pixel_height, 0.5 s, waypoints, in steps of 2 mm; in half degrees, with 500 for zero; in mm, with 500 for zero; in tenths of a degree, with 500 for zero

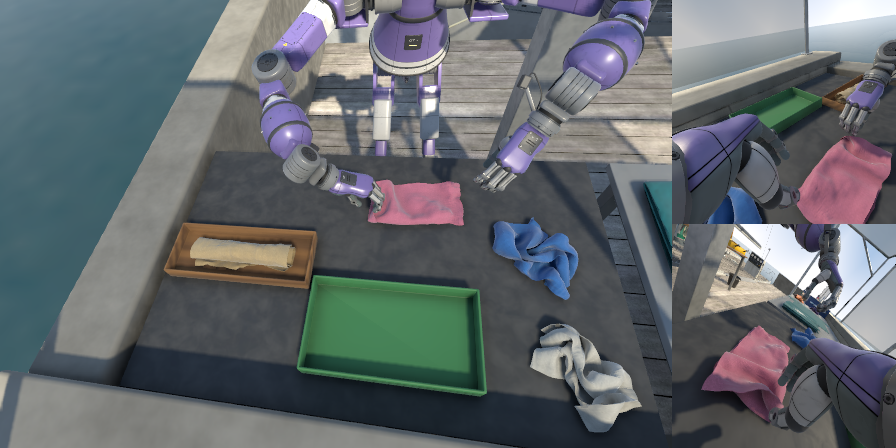R 1 780 547, 22 97 -3, 97 -22 -11, 31, tips 15 24 124, 21 70 125, 4 70 125, -13 71 122. L 275 666 533, -37 91 20, 48 0 88, 39, tips 15 -20 125, 21 -74 126, 4 -74 126, -13 -74 122. Base. Camera 1647, -9 85 52, 99 11 0

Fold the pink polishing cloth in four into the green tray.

R371213406502499518499t500501500i500500500m500500500r500500500 L483171491t500499500i500500500m500500500r500501500 B500500500
